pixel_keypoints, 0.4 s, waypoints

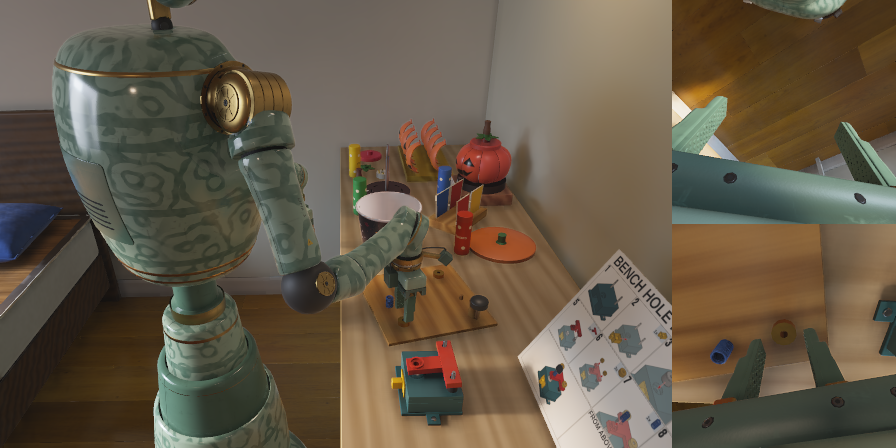R 152 191 1150, 3 88 48, 27 45 -85, 40. L -114 58 1457, 3 88 48, -72 -31 62, 110. Base. Camera 773, -3 -88 -48

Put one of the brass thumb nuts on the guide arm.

R569575512 L456472500 B500500500
